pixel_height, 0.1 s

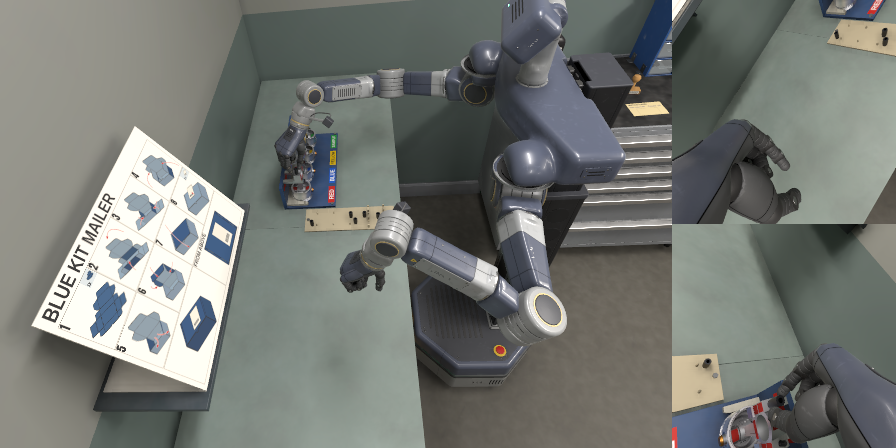R -214 916 1002, -1 100 -1, -70 -2 -72, 4, tips 16 33 125, 15 62 125, 7 44 74, -10 41 66, -22 40 59. L 2 833 508, 24 96 -11, 87 -26 -42, 12, tips 15 -27 124, 15 -65 125, 7 -43 74, -10 -40 66, -22 -39 60. Base. Camera 1074, -7 77 64, 100 9 0

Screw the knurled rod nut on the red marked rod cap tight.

R294167158500500500503t494498500i505501500m500500500r500500499l500500500 L369284241500500500499t500500500i499500500m500500500r500500500l500500500 B500500500
